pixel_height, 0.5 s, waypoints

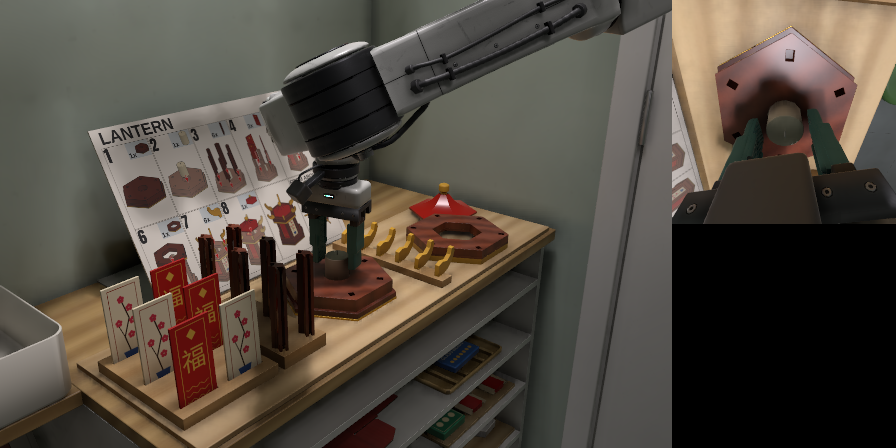R -1 454 980, 0 100 0, 90 0 -44, 50. Base. Camera 527, 0 38 93, 100 1 0

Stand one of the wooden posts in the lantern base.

R330218147500471500480 B500500500
